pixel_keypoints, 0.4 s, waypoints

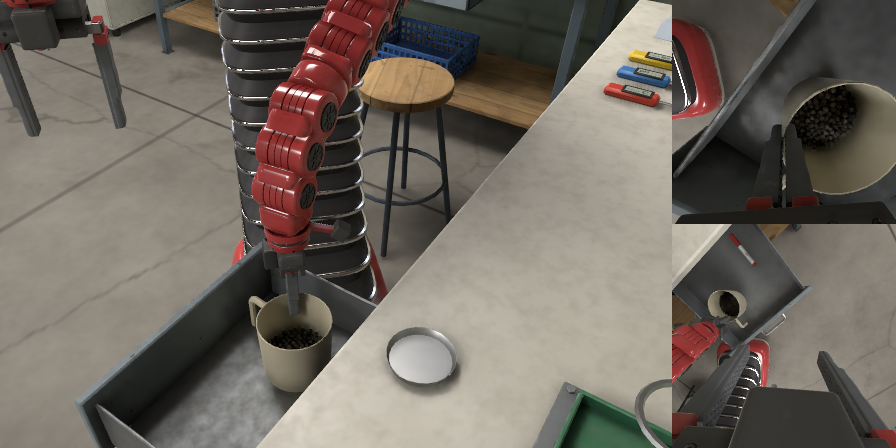R -286 -115 670, 1 76 64, -98 12 -13, 80. L -70 135 1015, 1 79 61, 17 60 -78, 3. Camera 840, 0 -77 -64

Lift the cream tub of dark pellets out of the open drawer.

R206182500287337500193350500 L453532496458621498456609494
